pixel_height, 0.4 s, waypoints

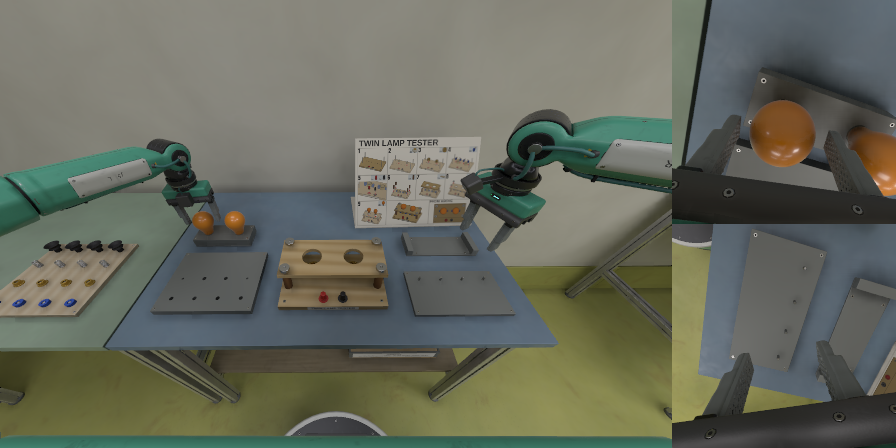R 310 343 344, 0 100 0, -44 0 90, 60. L -418 458 530, 0 100 -1, 99 0 17, 79. Base. Head 0 42. Camera 552, 0 67 74, 100 0 0

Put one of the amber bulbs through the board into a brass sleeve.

R484233209500500499500 L202219086501500500500 B500500500 E499500
